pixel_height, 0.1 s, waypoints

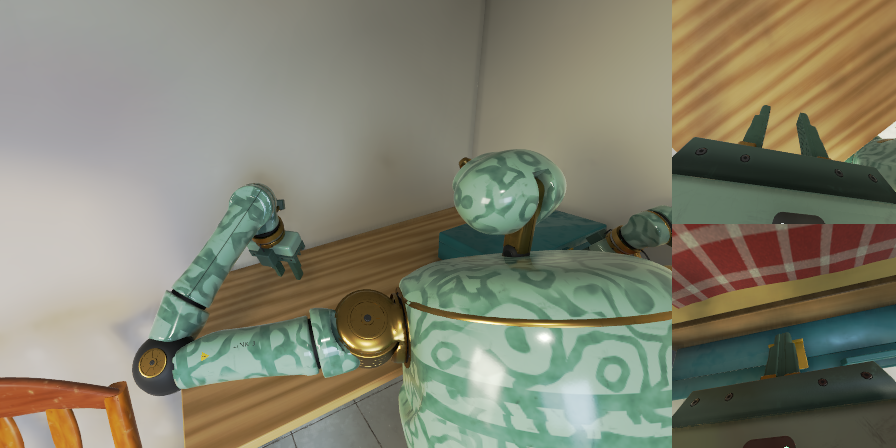R 606 498 761, -29 77 57, -89 1 -46, 0. L -138 390 641, 15 93 35, 92 0 -40, 38. Base. Camera 544, -3 40 92, 100 8 0

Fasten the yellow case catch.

R573264042500500500500 L288271153500501500500 B500500500
